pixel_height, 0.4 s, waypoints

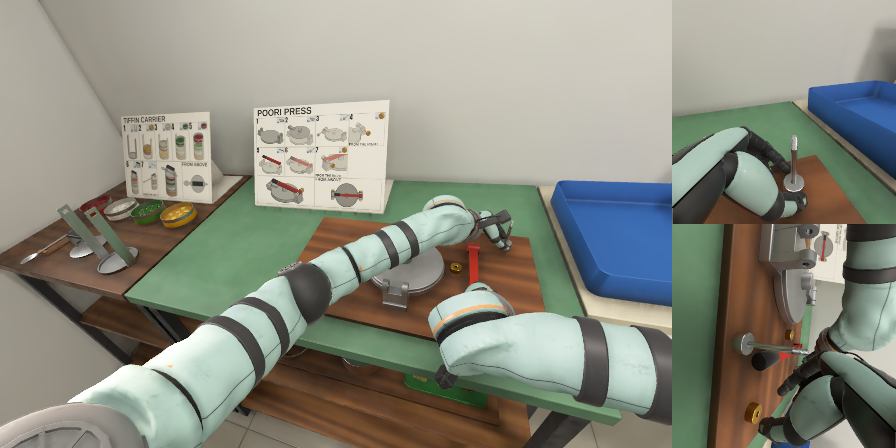R 208 424 269, 68 73 4, -6 0 100, 18, tips 13 18 105, 13 60 106, 5 37 62. L 305 452 471, 66 73 -19, -29 0 -96, 14, tips 13 -21 104, 13 -58 105, 5 -37 62. Base. Head 34 25. Camera 478, -8 60 80, 99 14 0

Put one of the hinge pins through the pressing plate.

R503317054t500500500i500500500m500500500 L504241023500500500492t500496500i500505500m499500500 B500500500
